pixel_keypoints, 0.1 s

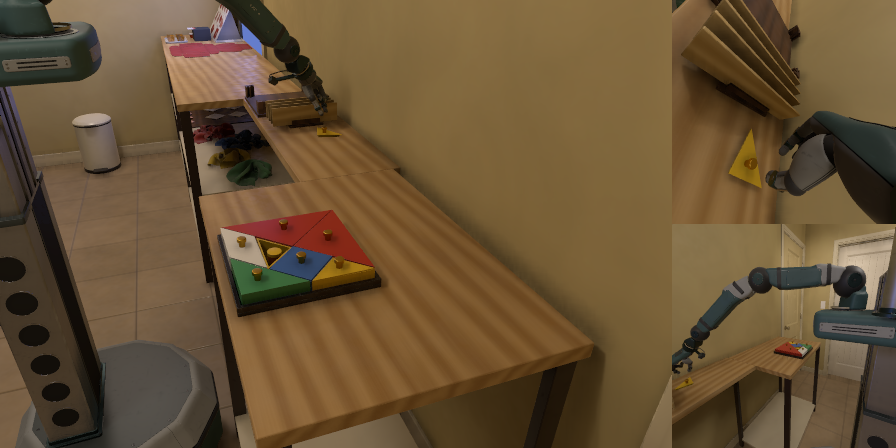R -42 -364 1599, 39 87 30, 27 -42 87, 16, tips 15 25 124, 15 69 125, 6 43 74. Base. Camera 532, -1 -88 -48

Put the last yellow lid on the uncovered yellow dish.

R471282504485337507487334502t500500500i500501500m500500500 B500500500
